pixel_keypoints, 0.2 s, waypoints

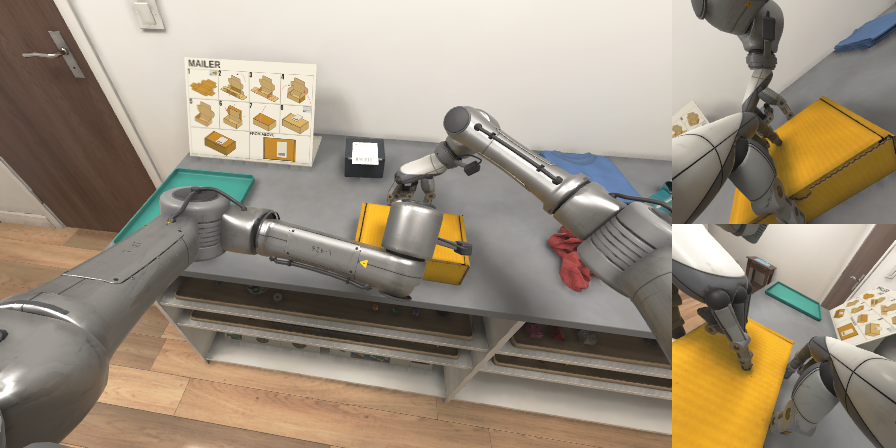R 178 -38 765, -3 80 60, -97 -16 18, 35, tips 13 16 134, 16 87 135, 7 47 74, -11 44 66. L 154 38 672, 3 57 82, -18 81 -56, 67, tips 9 6 134, 16 -107 135, 7 -47 80, -11 -43 71. Base. Head 9 46. Camera 589, 0 -69 -72

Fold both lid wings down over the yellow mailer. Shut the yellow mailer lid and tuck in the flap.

R578411500583480499558474501t499498500i500501500m500500502r500500501 L577478514566551513569506508t500499500i500500500m500500500r500500500 B500500500
